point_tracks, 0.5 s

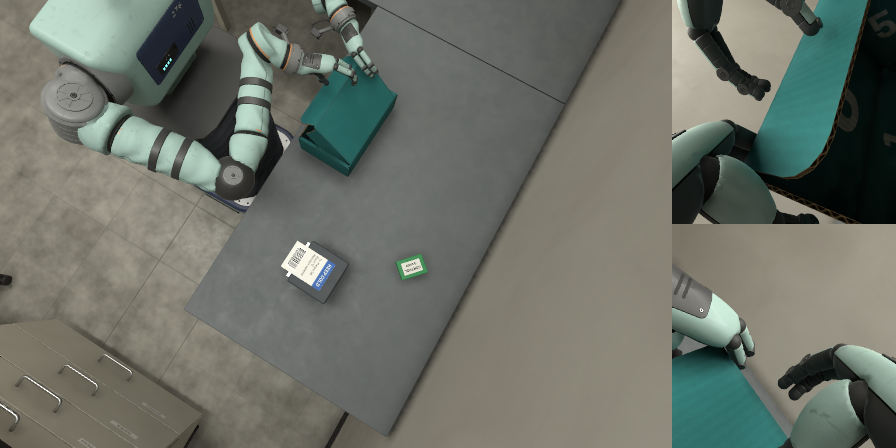R 8 -341 960, 47 22 85, 86 7 -50, 63, tips 12 1 104, 18 77 105, 3 77 105. L 86 -389 1014, 61 52 59, -13 -67 73, 34, tips 13 -16 104, 18 -63 106, 4 -62 106. Base. Camera 1888, 0 -16 -99
0: (312.0, 49.4, 0.858)
1: (323.5, 81.0, 0.981)
2: (353.9, 77.4, 0.940)
3: (0.012, 0.001, 0.104)
4: (0.018, 0.077, 0.105)
5: (0.003, 0.077, 0.105)
10: (340.6, 28.9, 0.942)
11: (367.5, 63.5, 1.033)
12: (371.6, 72.0, 0.994)
13: (0.013, -0.016, 0.104)
14: (0.018, -0.063, 0.106)
15: (0.004, -0.062, 0.106)
base: (0.000, 0.000, 0.000)

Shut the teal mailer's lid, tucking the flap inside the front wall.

0: (311.4, 60.5, 0.881)
1: (324.0, 89.7, 1.004)
2: (353.5, 84.9, 0.961)
10: (340.5, 29.0, 0.943)
11: (367.5, 63.7, 1.033)
12: (371.5, 72.0, 0.994)
14: (0.017, -0.062, 0.105)
